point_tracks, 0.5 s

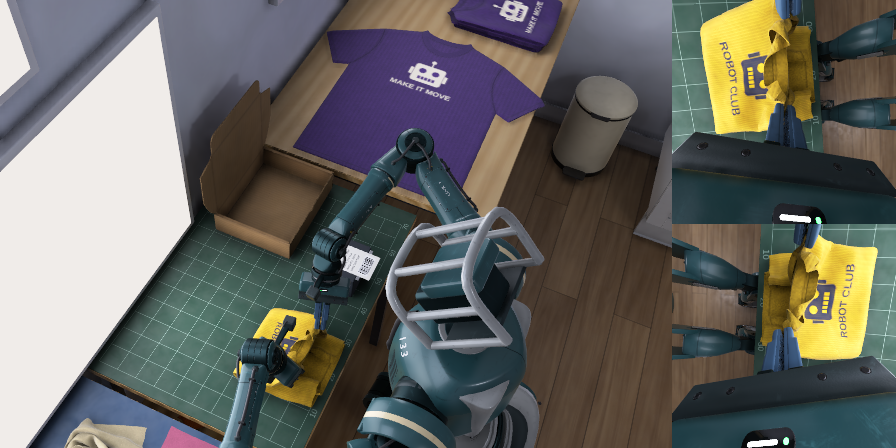R -36 230 1675, -10 88 46, -99 -14 4, 3. L -104 319 1608, 22 30 93, 75 56 -36, 4. Base. Camera 1579, 6 -61 -79
0: (324.7, 278.5, 1.620)
1: (324.5, 322.9, 1.675)
2: (314.7, 321.5, 1.676)
10: (271.9, 359.4, 1.497)
11: (292.1, 369.7, 1.604)
12: (284.4, 363.0, 1.612)
base: (0.000, 0.000, 0.000)

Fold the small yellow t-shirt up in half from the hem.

0: (334.2, 293.7, 1.649)
1: (335.8, 336.7, 1.704)
2: (326.7, 336.3, 1.704)
10: (283.1, 372.2, 1.526)
11: (302.9, 383.0, 1.631)
12: (296.8, 376.5, 1.639)
